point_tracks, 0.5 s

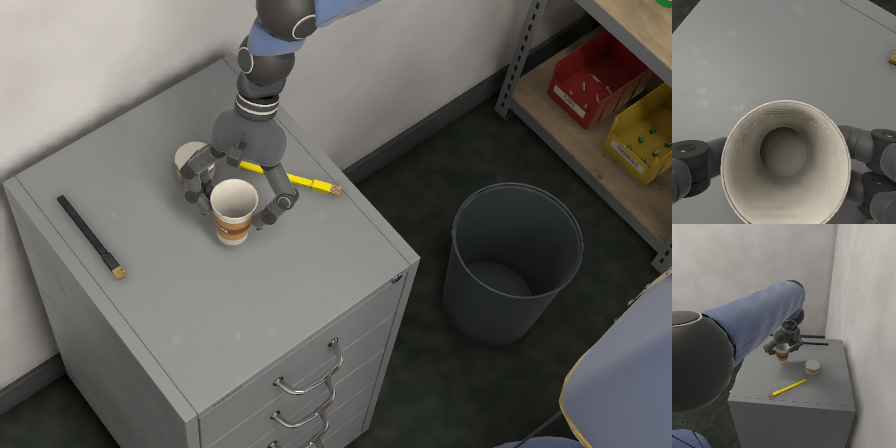R -152 -19 1668, -22 79 57, -93 -35 12, 57, tips 0 -41 168, 15 39 168, -15 38 168. Camera 1540, 8 -50 -86
0: (246.9, 143.6, 1.599)
1: (256.6, 219.4, 1.663)
2: (208.9, 201.4, 1.672)
3: (0.000, -0.041, 0.168)
4: (0.015, 0.039, 0.168)
5: (-0.015, 0.038, 0.168)

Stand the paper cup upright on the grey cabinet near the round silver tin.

0: (256.3, 130.4, 1.625)
1: (265.3, 205.2, 1.690)
2: (219.6, 188.2, 1.699)
3: (0.000, -0.040, 0.168)
4: (0.015, 0.038, 0.168)
5: (-0.015, 0.037, 0.167)
